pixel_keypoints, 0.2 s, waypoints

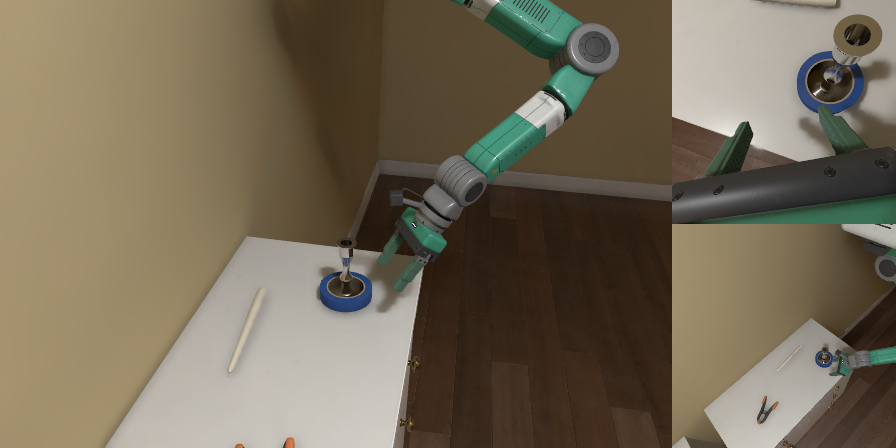R 109 94 1164, -55 78 29, -28 -50 82, 79. Camera 785, 0 -86 -51

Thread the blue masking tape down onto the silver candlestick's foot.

R597493487571589486551543491
